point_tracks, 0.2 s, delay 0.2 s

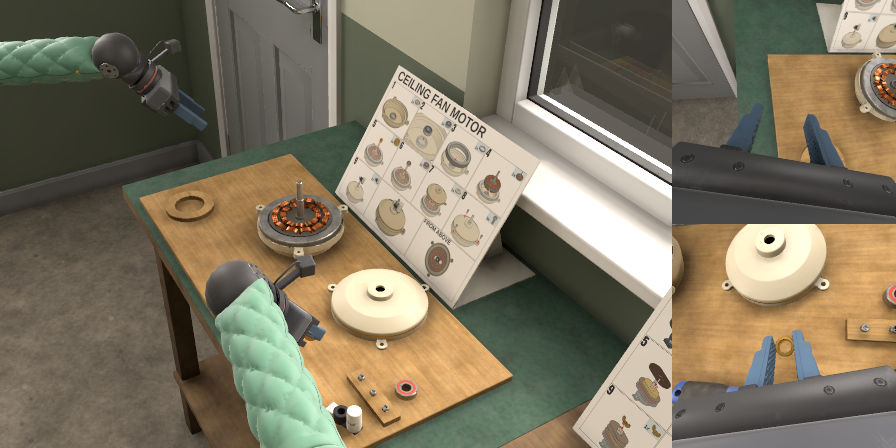R -40 166 1235, 46 35 82, 70 42 -58, 22. L -286 -223 1607, 68 49 55, 22 58 -79, 50. Base. Camera 936, 0 -80 -60
0: (270.1, 307.5, 1.137)
1: (301.0, 320.5, 1.247)
2: (318.8, 333.5, 1.223)
10: (151.2, 82.1, 1.541)
11: (199.1, 124.1, 1.580)
12: (196.4, 108.2, 1.635)
base: (0.000, 0.000, 0.000)

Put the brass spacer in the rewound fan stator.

0: (270.5, 250.2, 1.185)
1: (301.4, 268.7, 1.292)
2: (310.3, 273.6, 1.281)
10: (151.5, 82.3, 1.542)
11: (199.4, 124.3, 1.581)
12: (196.7, 108.4, 1.636)
base: (0.000, 0.000, -0.001)
